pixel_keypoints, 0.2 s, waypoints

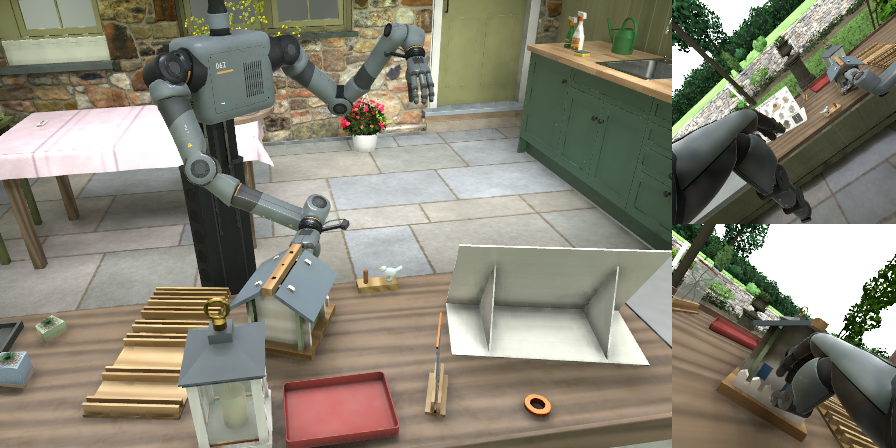R -74 137 1327, -5 99 -14, -24 -15 -96, 20, tips 17 29 123, 25 65 125, 6 65 125, -13 40 66. L 256 -402 1658, 6 96 27, -9 -26 96, 96, tips 17 13 122, 29 -106 123, 6 -107 125, -18 -107 121. Base. Camera 1640, -3 -88 -47

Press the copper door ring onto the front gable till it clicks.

R472494514472563519466560508t500492501i501508500m500508500r500500500 L577254500t500500500 B500500500
